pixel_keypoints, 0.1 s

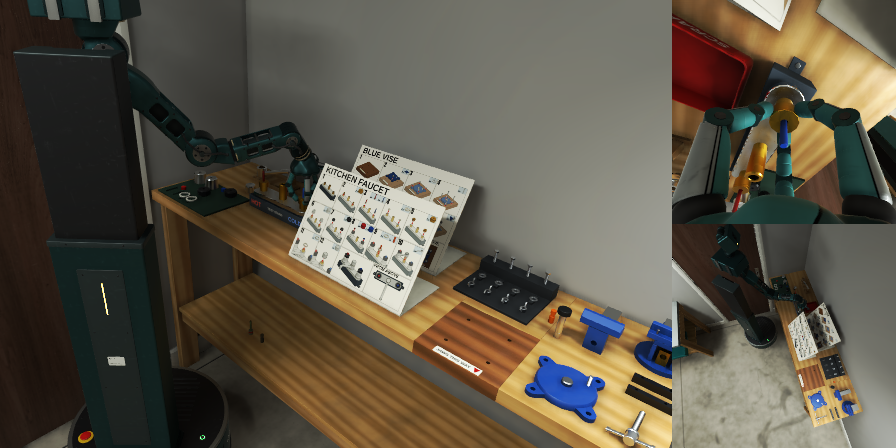R -108 -86 1685, -6 89 46, -72 28 -64, 31, tips 0 -23 151, 20 12 151, -22 12 152. Base. Camera 791, 5 -89 -45

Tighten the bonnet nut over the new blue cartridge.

R468409500472459497462461504t500499500i500500501m499500500 B500500500
